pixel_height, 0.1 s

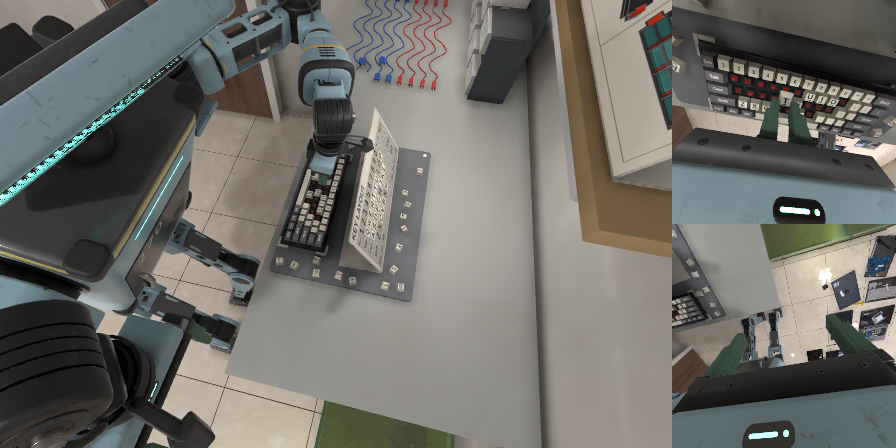R -188 435 17, 0 100 0, -24 0 -97, 110. L -41 700 509, -13 99 3, -23 0 -97, 14. Base. Camera 770, -1 88 47, 100 1 0

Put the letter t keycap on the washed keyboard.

R178389335 L323177064500500500495
